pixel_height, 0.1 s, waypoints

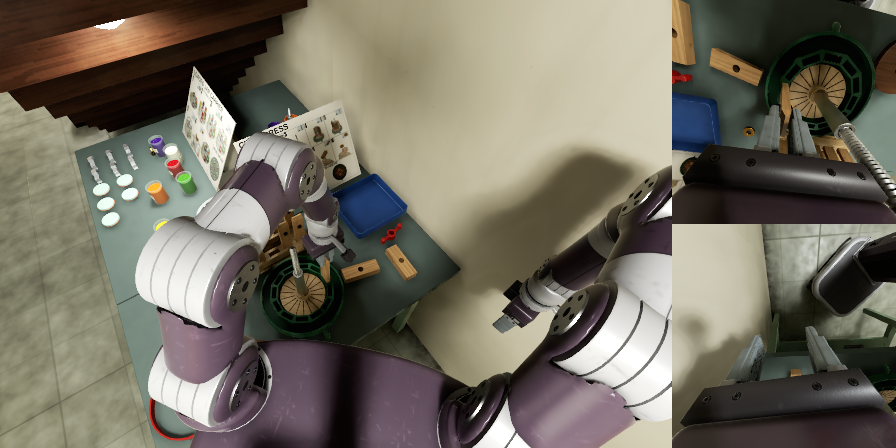R 410 760 252, 0 100 0, -76 0 -65, 60. L -32 779 420, 0 100 1, -84 0 -55, 16. Base. Camera 975, 0 82 57, 100 0 0

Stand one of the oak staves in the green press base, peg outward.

R508316216501500499500 L323257197499501500512 B500500499
